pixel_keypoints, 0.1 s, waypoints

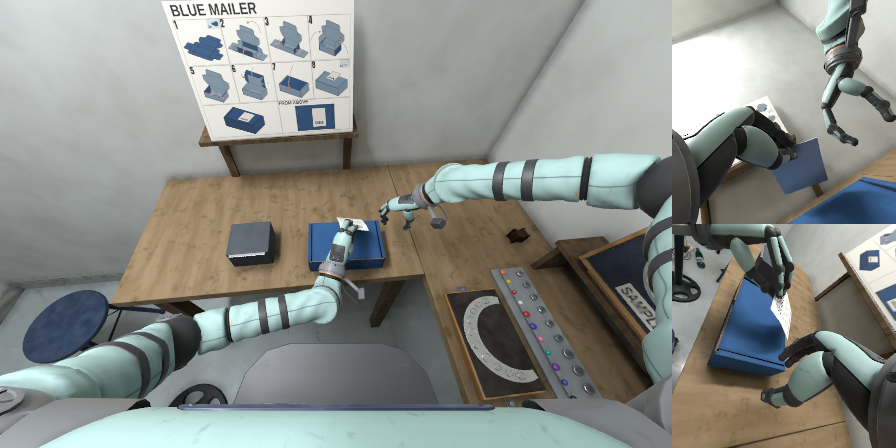R 165 -1 663, 6 62 79, -89 -32 32, 45, tips 13 11 104, 18 68 105, 3 68 106. L 47 12 625, 38 -45 81, 3 88 48, 0, tips 13 -34 104, 18 -42 105, 4 -45 105. Base. Head 0 52. Camera 662, 0 -59 -81

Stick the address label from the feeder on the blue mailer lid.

R565452500569504500547493500t500500500i500500500m500500500 L500543502t501494498i499505498m500503498 B500500500 E499500
